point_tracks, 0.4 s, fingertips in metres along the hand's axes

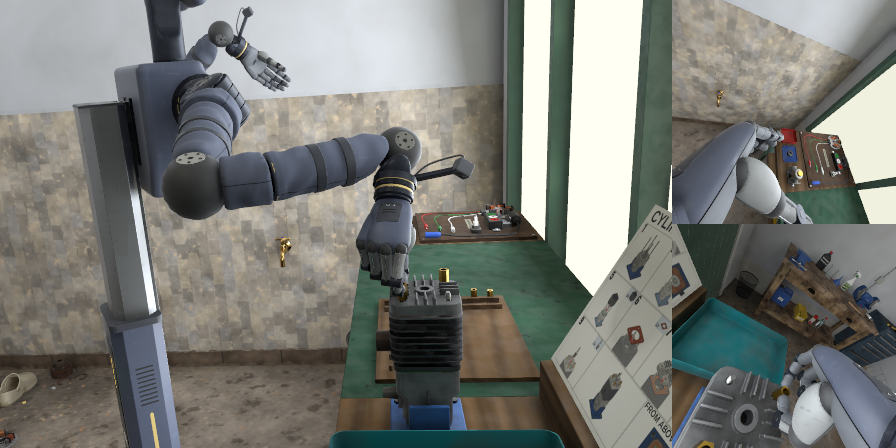R 93 101 872, 7 96 25, -29 26 -92, 2, tips 17 34 106, 19 58 108, 6 45 62, -10 42 56, -22 42 51. L -156 -453 1814, 86 52 -4, -1 -6 -100, 96, tips 15 12 123, 21 -106 124, 4 -106 125, -13 -107 122, -28 -104 102. Base. Camera 576, -7 -96 -26
0: (395.1, 212.9, 0.842)
1: (400.0, 289.6, 0.882)
2: (397.1, 295.2, 0.862)
3 thumb: (0.017, 0.034, 0.106)
4 index: (0.019, 0.058, 0.108)
5 middle: (0.006, 0.045, 0.062)
6 ring: (-0.010, 0.042, 0.056)
7 little: (-0.022, 0.042, 0.051)
10: (250.2, 54.3, 1.818)
11: (281.7, 68.1, 1.756)
12: (285.4, 79.9, 1.871)
13 thumb: (0.015, 0.012, 0.123)
14 index: (0.021, -0.106, 0.124)
15 middle: (0.004, -0.106, 0.125)
16 ring: (-0.013, -0.107, 0.122)
17 little: (-0.028, -0.104, 0.102)
base: (0.000, 0.000, 0.000)

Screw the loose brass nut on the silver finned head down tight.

0: (396.5, 212.9, 0.841)
1: (401.1, 289.6, 0.882)
2: (398.5, 294.7, 0.863)
3 thumb: (0.019, 0.040, 0.104)
4 index: (0.020, 0.050, 0.104)
5 middle: (0.007, 0.045, 0.062)
6 ring: (-0.010, 0.043, 0.056)
7 little: (-0.021, 0.042, 0.051)
10: (250.3, 54.3, 1.818)
11: (281.8, 68.1, 1.755)
12: (285.5, 79.9, 1.871)
